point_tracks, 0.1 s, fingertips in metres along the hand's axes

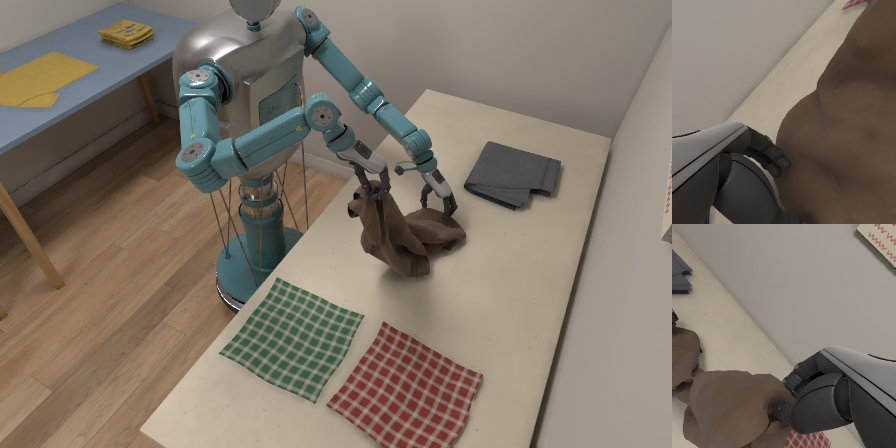R 72 -77 1112, 0 70 71, 94 24 -23, 0, tips 16 53 121, 21 70 124, 4 66 124. L 309 -45 1512, -1 71 71, -77 -45 45, 57, tips 15 -11 124, 21 -83 126, 4 -83 125. Base. Camera 1852, 0 -71 -71
0: (369.3, 147.2, 1.027)
1: (362.3, 188.7, 1.114)
2: (370.7, 190.7, 1.110)
3 thumb: (0.016, 0.053, 0.121)
4 index: (0.021, 0.070, 0.124)
5 middle: (0.004, 0.066, 0.124)
10: (440.0, 179.0, 1.427)
11: (423.4, 203.3, 1.529)
12: (444.6, 214.0, 1.495)
13 thumb: (0.015, -0.011, 0.124)
14 index: (0.021, -0.083, 0.126)
15 middle: (0.004, -0.083, 0.125)
base: (0.000, 0.000, 0.000)

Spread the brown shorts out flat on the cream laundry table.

0: (369.2, 147.0, 1.026)
1: (362.3, 188.5, 1.114)
2: (370.6, 190.5, 1.109)
3 thumb: (0.019, 0.073, 0.109)
4 index: (0.021, 0.055, 0.121)
5 middle: (0.004, 0.060, 0.122)
10: (439.5, 181.6, 1.434)
11: (423.0, 205.5, 1.536)
12: (444.1, 216.3, 1.502)
